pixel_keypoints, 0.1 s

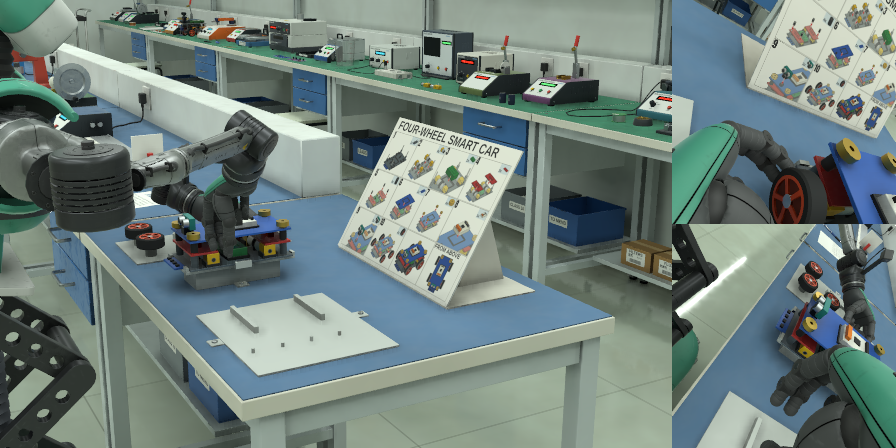R -183 34 1534, 1 96 27, -45 -23 86, 29, tips 15 25 124, 24 69 125, 6 68 125, -10 40 66, -21 39 60. L -191 16 1904, 39 54 -75, -88 -3 -48, 51, tips 15 -12 124, 24 -79 125, 7 -78 125, -10 -43 56, -22 -42 51. Base. Camera 583, -1 -96 -27

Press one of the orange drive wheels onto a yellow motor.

Rt500500500i500500500m500500500r500500500l501500499 L388465498394510499419512496t502477496i499512499m500509498r500501500l500500500 B500500500
